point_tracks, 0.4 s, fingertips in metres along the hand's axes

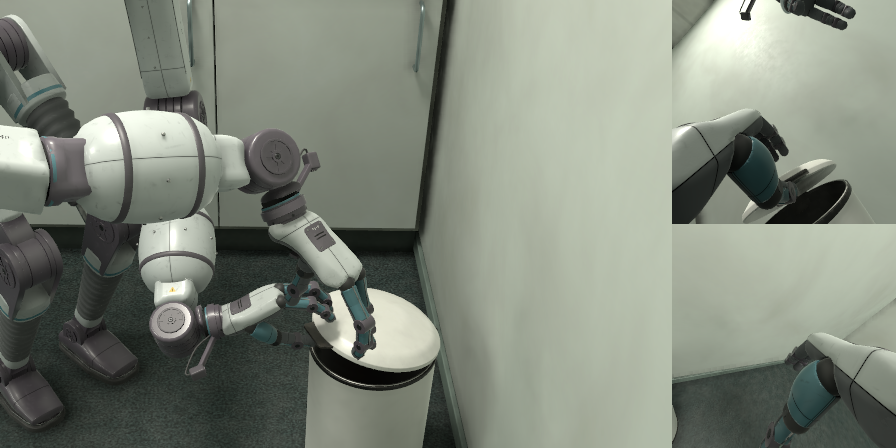R -11 137 1311, -5 83 56, 74 41 -53, 119, tips 21 -14 152, 30 130 154, 6 130 155. L -36 185 1632, 86 33 40, -49 76 42, 47, tips 21 -24 153, 30 -92 155, 6 -91 155. Camera 1502, 5 -83 -56
0: (331.2, 250.3, 1.244)
1: (292.7, 295.6, 1.348)
2: (363.5, 339.8, 1.275)
3 thumb: (0.021, -0.014, 0.152)
4 index: (0.030, 0.130, 0.154)
5 middle: (0.006, 0.130, 0.155)
10: (255.8, 306.0, 1.584)
11: (306.3, 338.3, 1.646)
12: (323.9, 311.9, 1.618)
13 thumb: (0.021, -0.024, 0.153)
14 index: (0.030, -0.092, 0.155)
15 middle: (0.006, -0.091, 0.155)

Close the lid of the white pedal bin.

0: (331.2, 250.3, 1.244)
1: (292.7, 295.6, 1.348)
2: (363.4, 339.9, 1.275)
10: (250.5, 329.9, 1.612)
11: (302.2, 359.2, 1.672)
12: (318.0, 333.4, 1.643)
13 thumb: (0.021, -0.025, 0.153)
